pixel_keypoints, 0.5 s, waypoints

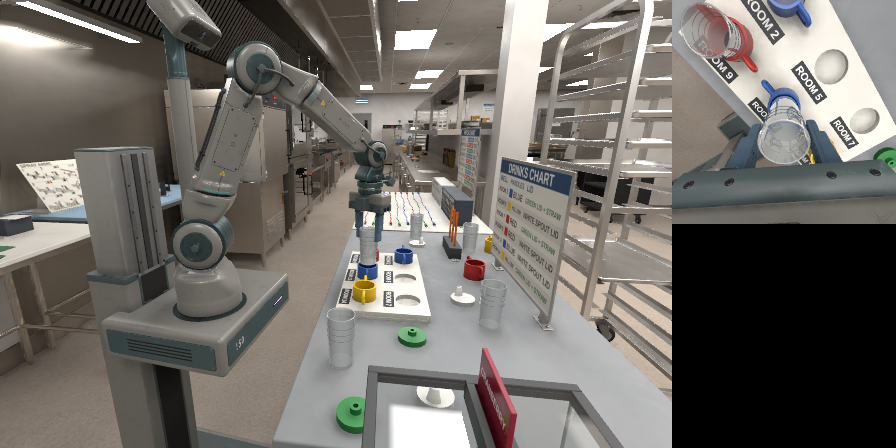R 92 31 961, 0 97 26, 75 17 -63, 52. Base. Camera 422, 0 -97 -26

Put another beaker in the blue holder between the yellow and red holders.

R532474511522532508540540514
